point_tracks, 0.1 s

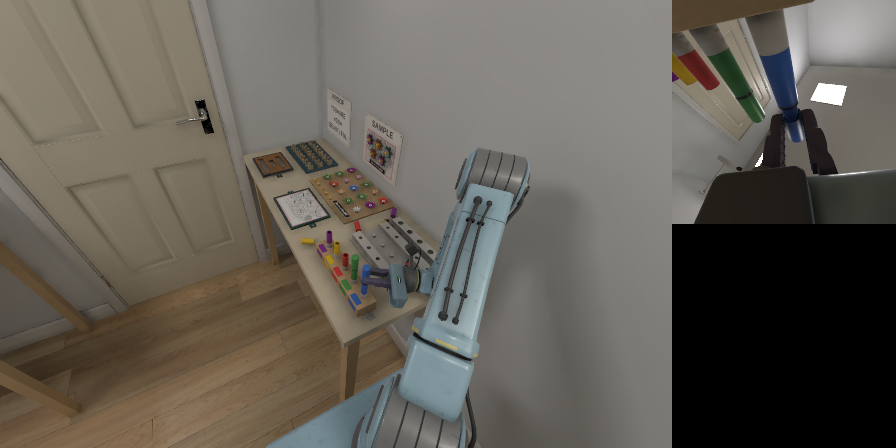R 81 123 711, -98 -16 -8, -5 66 -75, 18. Camera 664, 0 -75 -66
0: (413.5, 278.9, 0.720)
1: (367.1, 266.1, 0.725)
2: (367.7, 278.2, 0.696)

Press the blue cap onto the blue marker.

0: (412.7, 281.6, 0.727)
1: (366.8, 270.0, 0.729)
2: (367.3, 279.8, 0.706)
